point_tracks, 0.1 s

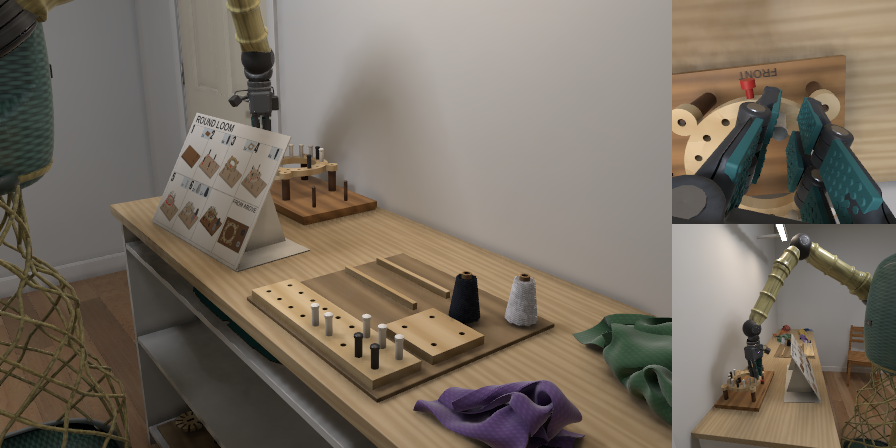R -204 -220 1756, 1 94 33, -19 -32 93, 17. Base. Camera 521, -1 -95 -33
0: (259.0, 99.4, 1.717)
1: (261.7, 144.7, 1.739)
2: (260.5, 141.9, 1.773)
base: (0.000, 0.000, 0.000)

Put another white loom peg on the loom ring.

0: (257.9, 83.3, 1.703)
1: (260.6, 129.1, 1.725)
2: (259.5, 126.7, 1.760)
